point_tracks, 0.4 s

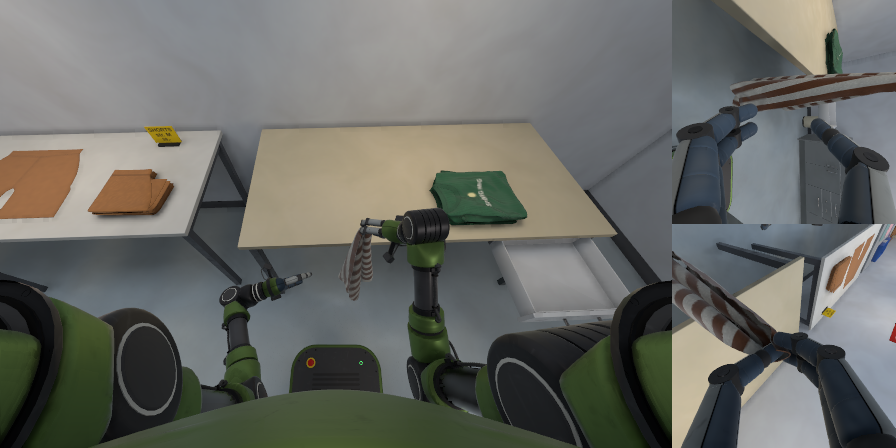R 86 15 708, -67 -7 74, -68 -35 -64, 0, tips 0 -8 144, 12 -2 144, -12 3 146. L -123 197 865, 75 -13 64, 56 -37 -74, 59, tips 0 39 146, 12 -37 147, -12 -37 147. Base. Head 0 57. Camera 1714, 0 -54 -84
0: (398.2, 231.5, 0.619)
1: (365.6, 229.0, 0.714)
2: (361.6, 226.7, 0.701)
3: (0.000, -0.008, 0.144)
4: (0.012, -0.002, 0.144)
5: (-0.012, 0.003, 0.146)
10: (271.2, 286.4, 0.787)
11: (306.6, 274.2, 0.836)
12: (296.7, 278.6, 0.894)
13: (0.000, 0.039, 0.146)
14: (0.012, -0.037, 0.147)
15: (-0.012, -0.037, 0.147)
base: (0.000, 0.000, 0.000)
head: (0.001, 1.002)

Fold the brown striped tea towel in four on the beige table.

0: (398.2, 231.5, 0.619)
1: (365.6, 228.9, 0.714)
2: (361.6, 226.7, 0.701)
3: (0.000, 0.018, 0.127)
4: (0.012, -0.020, 0.133)
5: (-0.012, -0.020, 0.133)
14: (0.012, -0.038, 0.147)
15: (-0.012, -0.038, 0.147)
head: (-0.001, 1.003)
